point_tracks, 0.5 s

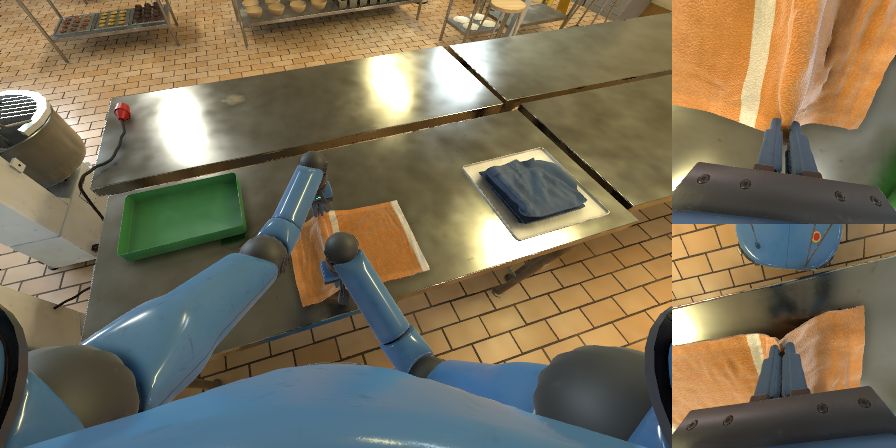R 9 169 797, -1 51 86, -96 22 -15, 6. L -62 -43 935, 1 54 84, -96 23 -14, 11. Base. Head 0 57. Camera 826, 0 -54 -84
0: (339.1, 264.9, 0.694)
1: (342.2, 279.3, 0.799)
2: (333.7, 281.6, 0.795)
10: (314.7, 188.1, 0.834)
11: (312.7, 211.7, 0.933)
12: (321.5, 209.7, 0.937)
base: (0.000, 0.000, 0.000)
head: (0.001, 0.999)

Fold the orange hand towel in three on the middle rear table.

0: (339.2, 261.5, 0.677)
1: (341.4, 276.9, 0.781)
2: (334.7, 278.7, 0.778)
10: (314.3, 183.6, 0.817)
11: (313.0, 207.9, 0.916)
12: (320.5, 206.2, 0.920)
head: (0.000, 0.999)
